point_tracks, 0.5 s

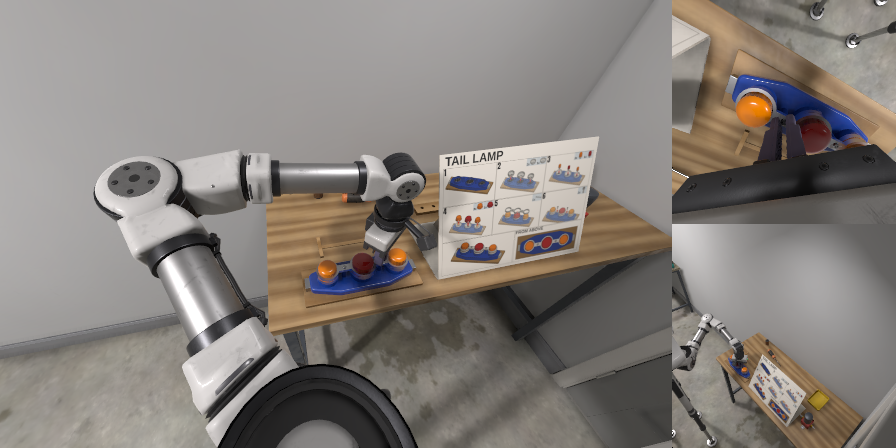R 105 78 567, -1 70 72, -60 57 -56, 8. Base. Camera 534, 0 -70 -71
0: (388.9, 220.4, 0.480)
1: (383.0, 252.8, 0.574)
2: (377.0, 260.5, 0.559)
base: (0.000, 0.000, 0.000)

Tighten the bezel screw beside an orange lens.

0: (388.9, 220.3, 0.481)
1: (381.8, 253.6, 0.573)
2: (378.2, 259.6, 0.560)
